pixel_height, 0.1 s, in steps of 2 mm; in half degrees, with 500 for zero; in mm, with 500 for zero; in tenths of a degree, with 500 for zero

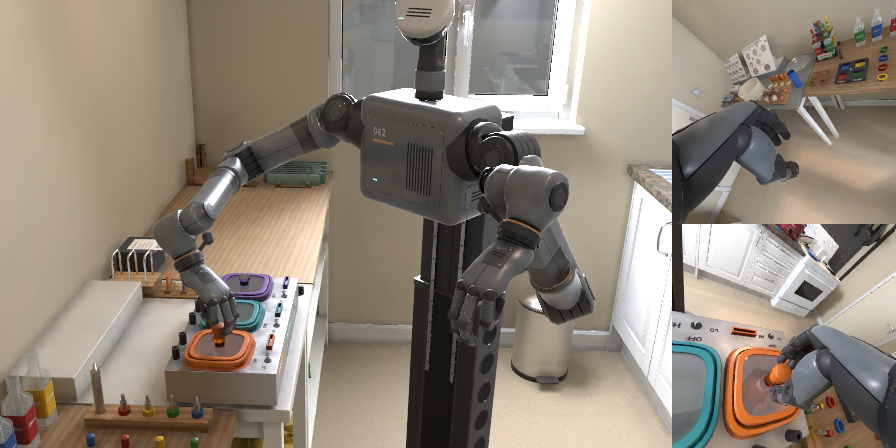R -248 756 1337, -1 100 0, 78 1 -63, 35, tips 16 21 123, 26 73 125, 6 73 125, -13 40 66. L 214 527 929, 0 100 0, 72 0 70, 36, tips 17 -20 124, 26 -73 124, 6 -73 124, -13 -40 67. Base. Camera 1767, 0 36 93, 100 -1 0

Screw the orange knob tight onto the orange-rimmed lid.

R217324506500444499494t501505500i499493499m500494499r500500500 L476327620500500500501t500500500i500500500m500499500r500500500 B500500500
